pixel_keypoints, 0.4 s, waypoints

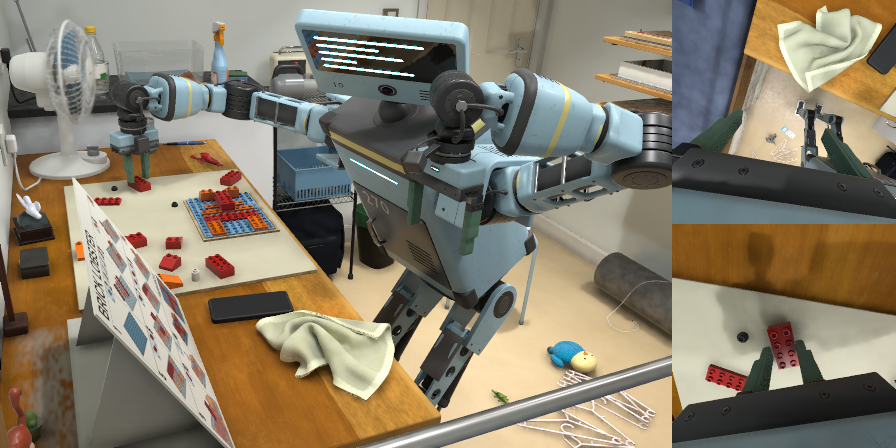R -512 -124 1638, -4 90 42, 70 -28 66, 33. L 160 11 983, -5 91 42, -55 -37 74, 110. Base. Camera 645, 5 -91 -42

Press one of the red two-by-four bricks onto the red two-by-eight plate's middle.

R298360500299428507306426493 L611399500 B500500500
